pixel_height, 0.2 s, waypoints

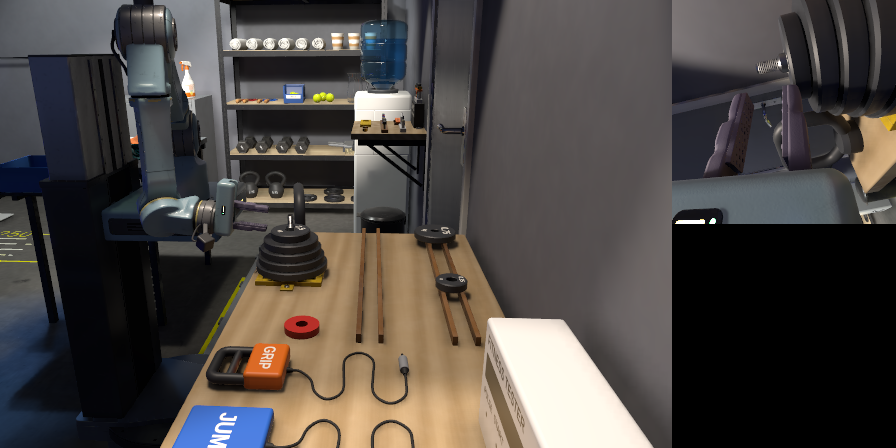R -148 322 985, 99 13 -3, -13 99 -3, 26. Base. Camera 424, 0 31 95, 100 1 0

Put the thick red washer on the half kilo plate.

R259218120492490512500 B500500500
